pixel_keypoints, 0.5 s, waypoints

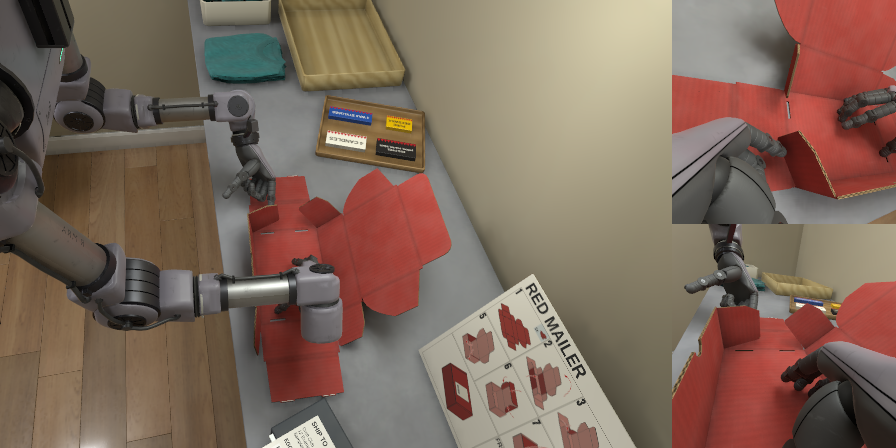R -101 134 1091, -51 29 81, 34 -80 50, 96, tips 15 -12 123, 26 104 125, 5 106 125, -16 106 122, -40 102 103. L -202 -46 1160, -33 93 -17, -70 -36 -61, 72, tips 15 12 123, 26 -106 124, 5 -43 74, -11 -40 66, -27 -37 59. Base. Camera 986, 12 -58 -80

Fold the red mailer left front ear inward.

R477578507441626508460563504t494506500i500500500m500500500r500495501l500499500 L448431482402475486434511481t500500500i500498500m500500500r500500500l500500500 B500500500
